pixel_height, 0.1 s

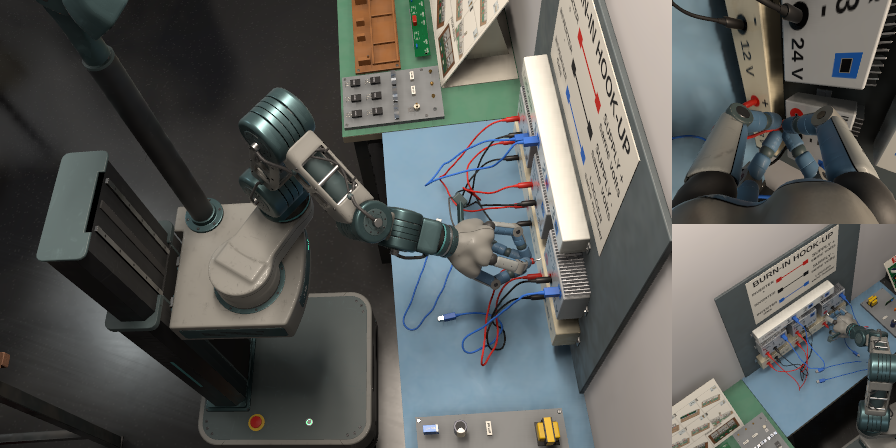R 165 1191 550, 84 54 -4, 35 -59 -72, 8, tips 0 -17 154, 10 0 152, 0 10 151, -16 0 154. Base. Camera 1377, -14 87 48, 99 16 0

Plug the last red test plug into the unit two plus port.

R524260184500497506492t500507496i493500496m500494496r512497493 B500500500
